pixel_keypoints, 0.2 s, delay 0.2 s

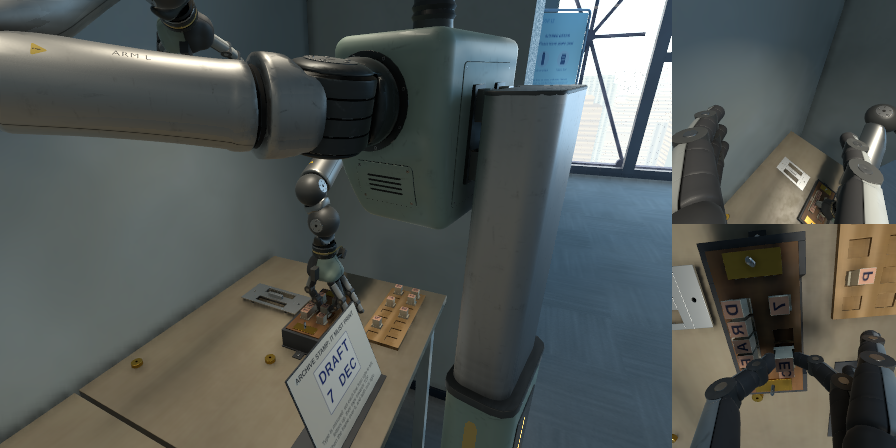R -27 210 960, 1 93 36, 88 16 -44, 15, tips 0 -17 144, 23 89 140, 0 16 146, -23 77 146. L -273 -328 749, -13 7 99, 99 -7 13, 126, tips 0 76 145, 23 -74 147, 0 -74 147, -23 -74 147. Base. Camera 1423, -3 -93 -37

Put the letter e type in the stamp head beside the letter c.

R488563502485623498492626505t500509496i500499501m500485494r500501500 L348204500401255500327257500
